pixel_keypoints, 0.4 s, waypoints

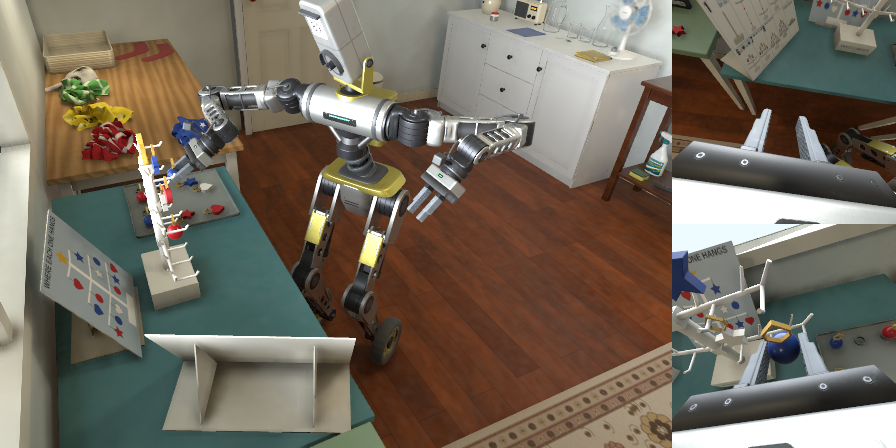R -492 -149 1514, -76 65 0, -44 -52 73, 39. L 208 -30 1276, -64 75 16, -39 -50 77, 36. Base. Camera 1026, 2 -82 -58

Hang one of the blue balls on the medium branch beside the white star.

R368387490340432492337421488 L611428500574473500585489500 B500500500
